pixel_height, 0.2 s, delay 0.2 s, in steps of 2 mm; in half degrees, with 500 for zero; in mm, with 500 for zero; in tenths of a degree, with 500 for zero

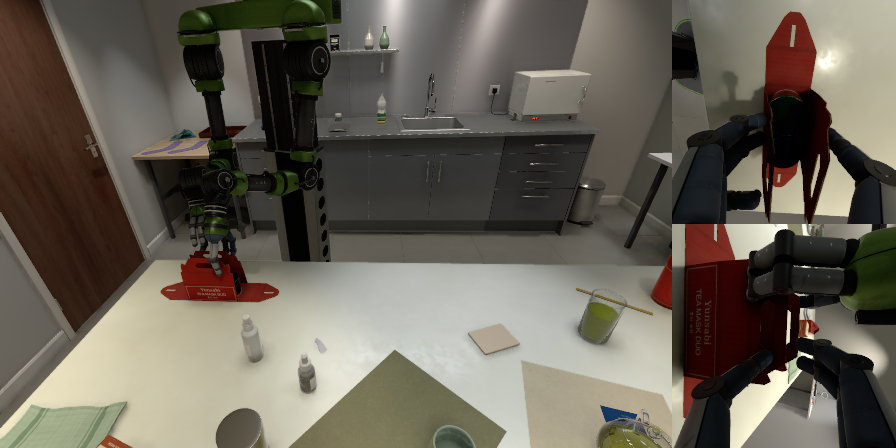R -440 550 859, 23 39 -89, 10 -92 -37, 25, tips 0 -22 145, 12 21 147, -12 21 147. L -362 585 825, 0 100 0, -10 0 -100, 60, tips 0 50 145, 12 -27 147, -12 -27 147. Base. Camera 1605, -2 50 87, 100 5 0

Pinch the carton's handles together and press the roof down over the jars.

R198238529500500500501t500500500i500500499m500500499 L225261507500500500473t500480499i500507497m500508497
